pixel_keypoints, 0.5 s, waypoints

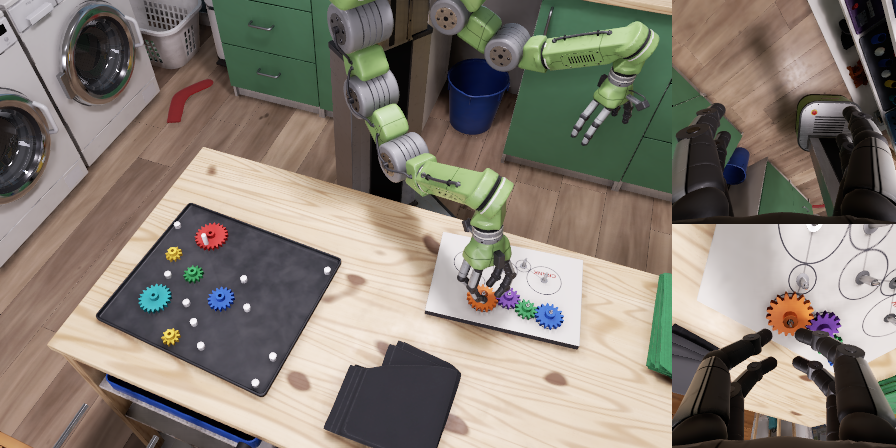R 321 141 1234, 14 79 60, 93 -31 20, 24, tips 19 -20 147, 18 20 147, -18 17 146, -18 -16 146. L 697 -258 1518, 4 62 78, -85 43 -30, 126, tips 18 74 147, 18 -74 147, -18 -74 147, -18 74 147. Base. Camera 1148, -4 -62 -78

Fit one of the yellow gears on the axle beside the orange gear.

R575531479563600482586596477t500500500i500500500m500503501r500496501 L777298500742369500781338500 B500500500
